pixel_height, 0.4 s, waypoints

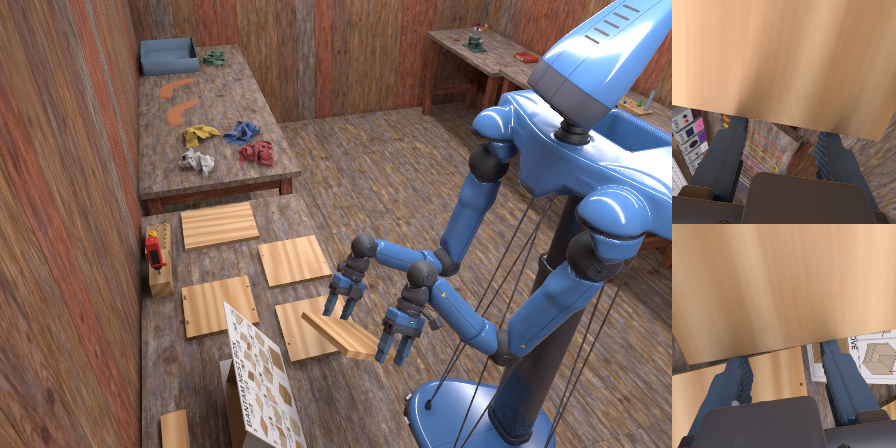R 15 1097 1021, -36 78 -50, -79 -54 -28, 54. L 150 1011 801, -34 77 -54, 79 55 28, 54. Base. Camera 1300, 1 60 80, 100 -2 0

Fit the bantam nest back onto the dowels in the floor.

R336311228498499500500 L388350310502502501500 B500500500
